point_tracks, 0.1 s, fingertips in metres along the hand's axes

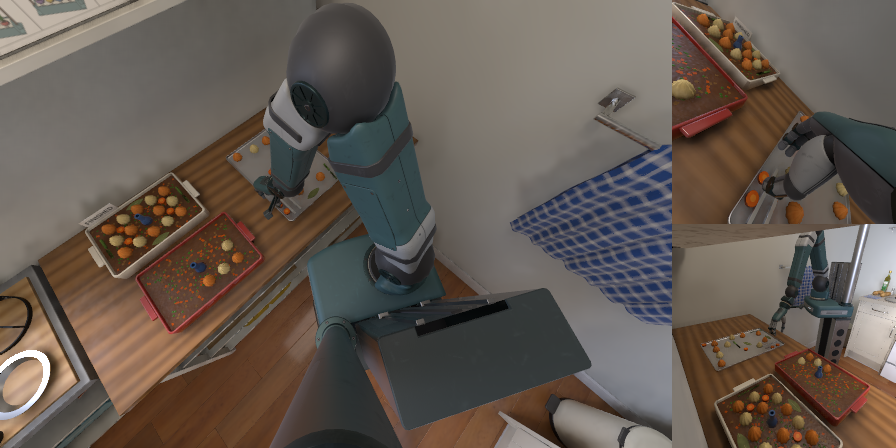R -218 -82 754, -3 37 93, -78 -59 21, 45, tips 15 17 124, 21 77 125, 4 77 125. Base. Camera 790, 0 -36 -93
0: (260.2, 179.0, 0.643)
1: (277.2, 204.2, 0.747)
2: (263.4, 193.4, 0.761)
3 thumb: (0.015, 0.017, 0.124)
4 index: (0.021, 0.077, 0.125)
5 middle: (0.004, 0.077, 0.125)
base: (0.000, 0.000, 0.000)

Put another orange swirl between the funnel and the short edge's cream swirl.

0: (273.3, 166.4, 0.660)
1: (287.8, 193.3, 0.764)
2: (275.5, 181.2, 0.780)
base: (0.000, 0.000, 0.001)
